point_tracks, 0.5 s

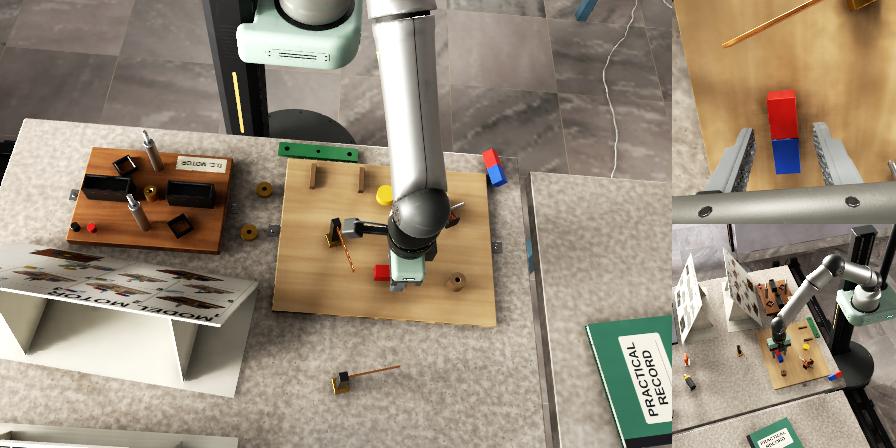R 102 78 967, -6 44 90, 0 -90 44, 48. Base. Camera 923, 6 -44 -90
0: (407.3, 239.7, 0.859)
1: (396.2, 288.1, 0.952)
2: (394.3, 250.4, 0.982)
base: (0.000, 0.000, 0.000)

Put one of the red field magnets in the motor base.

0: (407.0, 240.2, 0.861)
1: (395.5, 277.2, 0.963)
2: (394.6, 261.7, 0.975)
